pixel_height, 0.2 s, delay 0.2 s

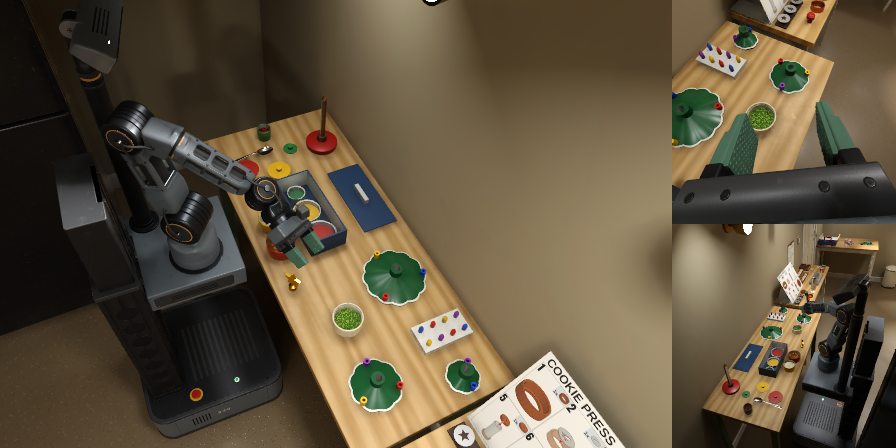R -3 1091 744, 64 51 -57, -55 -23 -81, 60. Base. Camera 1397, 5 79 61, 100 -6 0

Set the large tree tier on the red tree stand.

R308254307500500500500 B509500504
